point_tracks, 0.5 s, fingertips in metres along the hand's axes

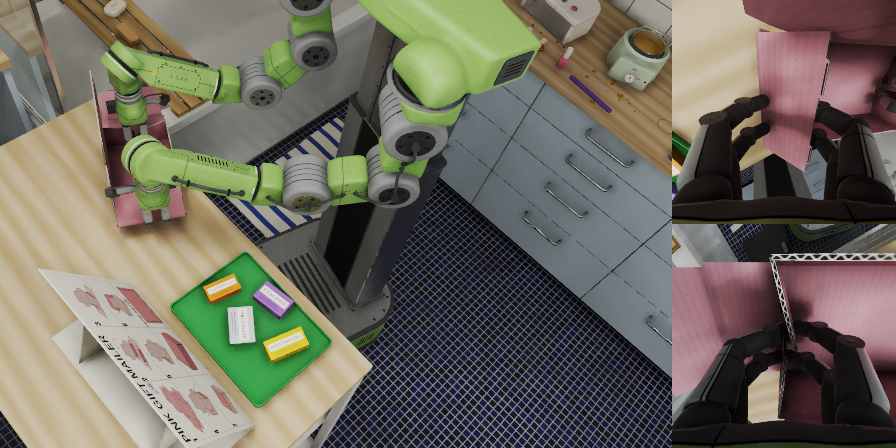R -499 -218 1569, -16 51 84, 32 84 -45, 0, tips 18 3 141, 18 16 143, -18 6 139, -18 -7 140. L -406 -42 1405, -22 31 92, -26 -93 25, 34, tips 18 25 147, 18 -24 146, -18 -25 146, -18 25 147. Base. Camera 2157, 15 -52 -84
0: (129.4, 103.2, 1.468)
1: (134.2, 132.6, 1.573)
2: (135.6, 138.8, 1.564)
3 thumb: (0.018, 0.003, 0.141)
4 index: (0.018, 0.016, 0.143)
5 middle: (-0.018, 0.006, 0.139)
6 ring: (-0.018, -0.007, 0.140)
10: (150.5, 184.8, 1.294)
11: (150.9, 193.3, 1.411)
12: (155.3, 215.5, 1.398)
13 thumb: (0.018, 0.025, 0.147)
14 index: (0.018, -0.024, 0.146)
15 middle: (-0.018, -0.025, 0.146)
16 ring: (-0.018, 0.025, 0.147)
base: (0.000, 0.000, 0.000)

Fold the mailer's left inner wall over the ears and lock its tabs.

0: (129.3, 104.8, 1.473)
1: (134.6, 134.0, 1.579)
2: (136.0, 140.1, 1.570)
3 thumb: (0.019, 0.018, 0.131)
4 index: (0.018, 0.000, 0.136)
5 middle: (-0.018, -0.007, 0.134)
6 ring: (-0.018, 0.006, 0.134)
10: (156.6, 187.7, 1.254)
11: (151.2, 197.3, 1.367)
12: (154.8, 218.5, 1.355)
14 index: (0.018, -0.022, 0.146)
15 middle: (-0.018, -0.018, 0.145)
